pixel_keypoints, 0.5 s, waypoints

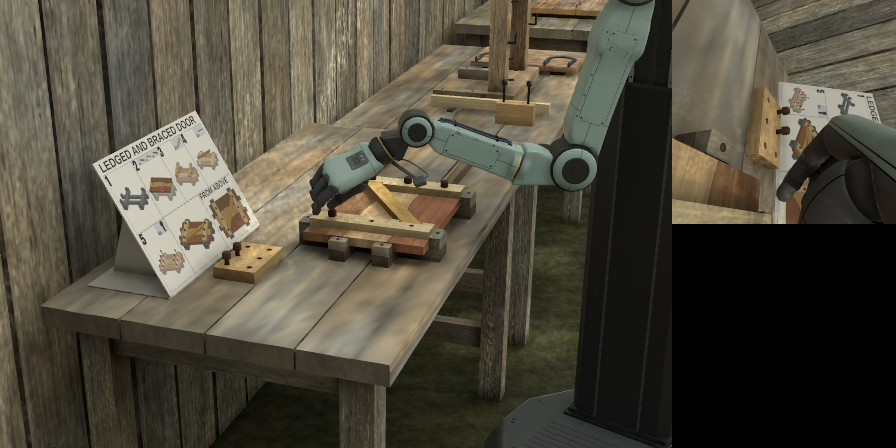R -22 -36 2253, -44 58 68, -78 13 -62, 13, tips 12 34 147, 21 79 150, 8 52 90, -13 49 80. Base. Camera 870, -1 -93 -36

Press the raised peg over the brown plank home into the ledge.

R509405494491455494477459492t525497501i500499500m500500500r500500500 B500500500
